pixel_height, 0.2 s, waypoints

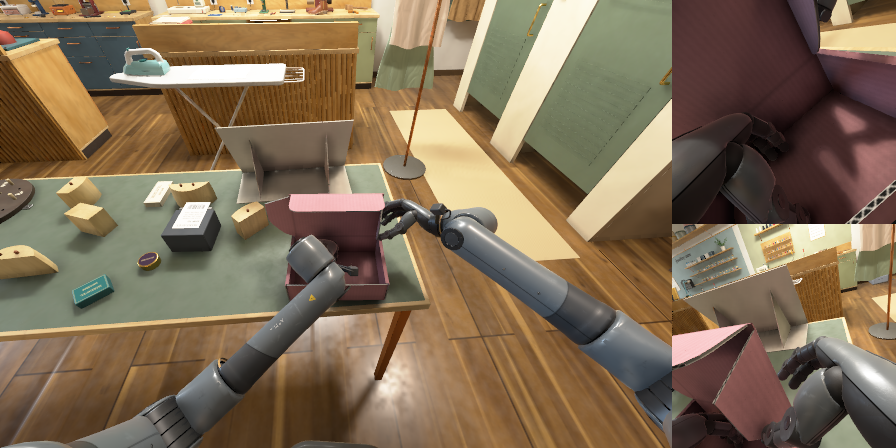R 119 496 483, -80 60 -1, -2 0 100, 54, tips 16 11 124, 27 81 124, 6 81 124, -16 81 121. L -19 609 422, 3 100 1, -11 1 -99, 69, tips 17 -4 123, 27 -90 125, 6 -89 124, -16 -90 121. Base. Head 3 46. Camera 627, 0 71 70, 100 0 0

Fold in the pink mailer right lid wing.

R373220141500500500501t502500499i500497500m500498500r500498500 L328272002498500500502t502497500i500500500m500490501r500500500 B500500500
